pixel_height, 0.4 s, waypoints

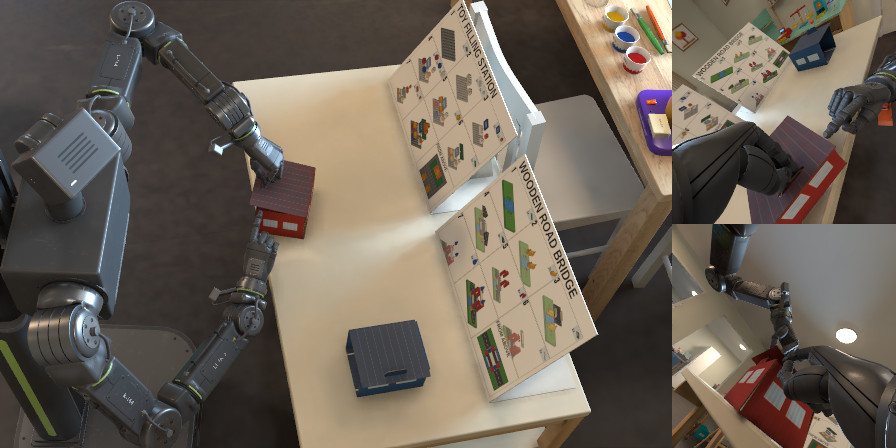R -49 1641 1053, 22 32 92, 8 -95 32, 0, tips 27 65 79, 24 92 102, 5 34 54, -8 32 49, -18 32 46. L -50 1567 1144, -5 100 -2, -94 -4 34, 0, tips 11 -39 101, 19 -42 106, 3 -43 106, -11 -42 102, -23 -44 91. Base. Camera 1680, 6 83 55, 100 -7 0

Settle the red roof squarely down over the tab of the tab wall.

R263230043t500500500i500500500m500500500r500500500l500500500 L263180113t499500500i500501500m501501499l500500500 B500500500
